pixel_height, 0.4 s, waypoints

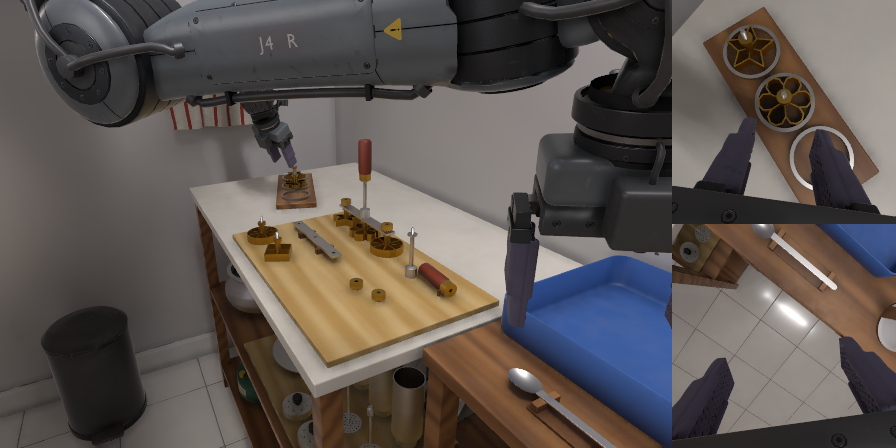R 180 180 266, 9 99 13, 96 -5 -27, 94. L -154 302 1215, 21 86 47, 80 13 -59, 49. Base. Camera 417, -1 38 92, 100 3 0

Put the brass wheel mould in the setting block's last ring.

R595308237 L274169115495550509500 B500500500
